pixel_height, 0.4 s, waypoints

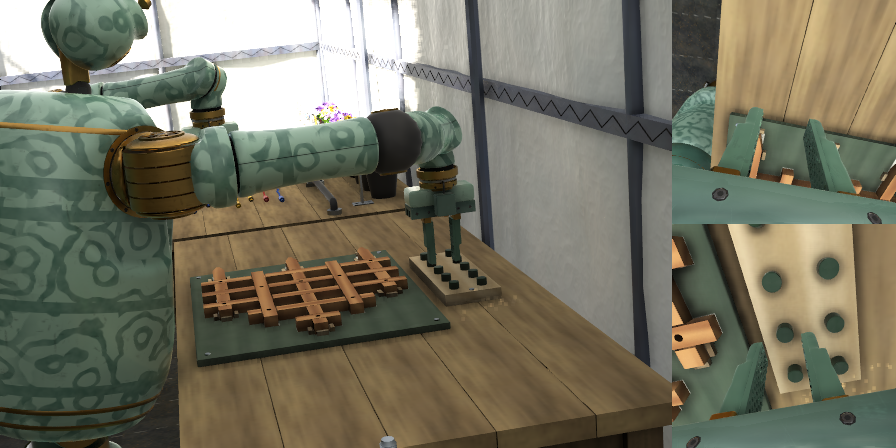R 138 461 1683, 0 100 0, 99 0 16, 31. L -275 358 1992, 0 100 0, 99 0 15, 37. Base. Camera 515, -2 23 97, 99 10 0

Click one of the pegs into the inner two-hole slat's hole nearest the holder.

R444264036501500499500 L216184158 B500500500
